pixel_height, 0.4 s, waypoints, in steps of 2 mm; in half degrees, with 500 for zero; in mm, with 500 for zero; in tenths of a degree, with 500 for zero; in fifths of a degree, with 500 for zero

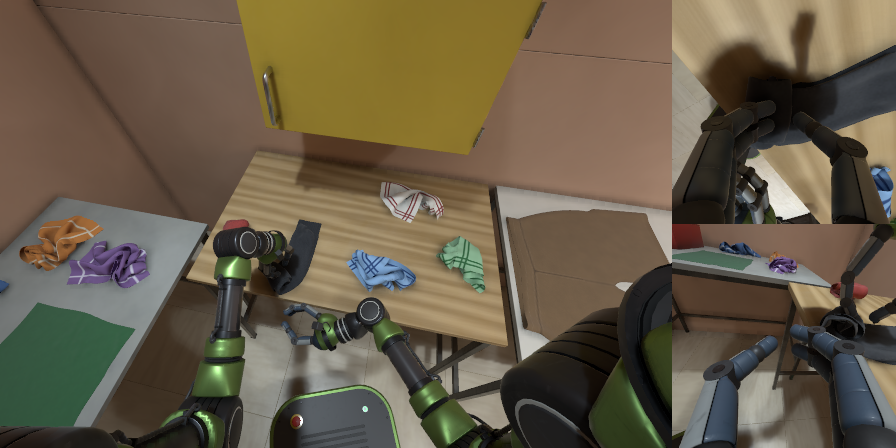R -129 795 246, -92 21 34, 29 -26 92, 14, tips 0 -16 145, 12 15 147, -12 15 147. L -167 772 395, 3 100 3, 69 -4 72, 19, tips 0 19 146, 12 -18 147, -12 -18 147. Base. Head -9 54. Camera 1595, 0 81 58, 100 0 0

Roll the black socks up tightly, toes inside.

R288318400t500499501i500500500m500499500 L278265418488503512501t500501500i500498500m500500500 B500500500 E500500
